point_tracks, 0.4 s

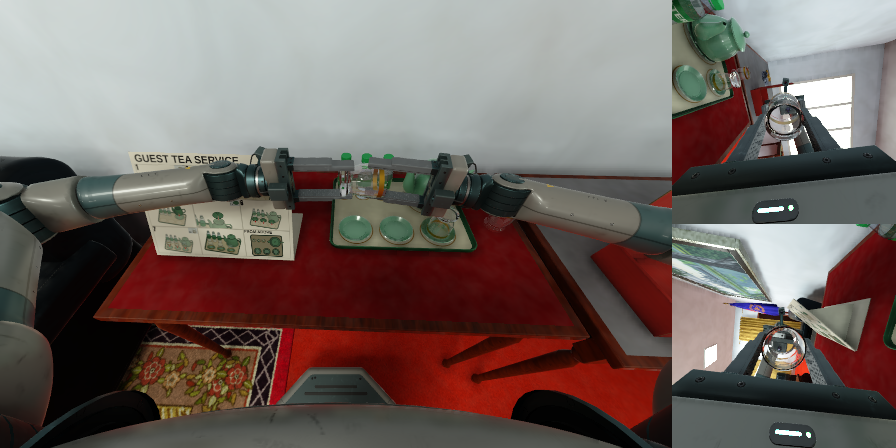R 77 -96 477, -98 -15 13, 0 64 77, 69. L 24 -92 474, 100 -1 0, 0 -64 -77, 64. Base. Head 0 50. Camera 591, 0 -64 -77
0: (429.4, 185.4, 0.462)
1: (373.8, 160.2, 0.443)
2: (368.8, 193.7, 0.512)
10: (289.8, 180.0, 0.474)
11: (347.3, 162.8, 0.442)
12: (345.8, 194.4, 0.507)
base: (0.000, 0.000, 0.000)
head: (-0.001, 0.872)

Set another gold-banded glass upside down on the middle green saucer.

0: (429.1, 185.5, 0.462)
1: (374.6, 154.2, 0.433)
2: (367.9, 197.9, 0.522)
10: (289.6, 179.7, 0.474)
11: (347.0, 165.8, 0.448)
12: (345.7, 191.6, 0.501)
